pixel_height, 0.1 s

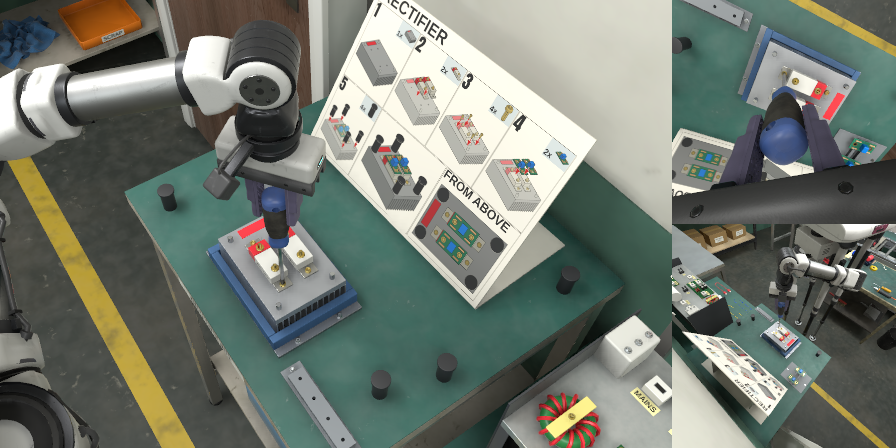R -72 669 522, -2 100 1, -95 -2 32, 33. Base. Camera 906, 0 80 60, 100 0 0

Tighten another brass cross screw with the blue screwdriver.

R274209236498563500491 B500500500
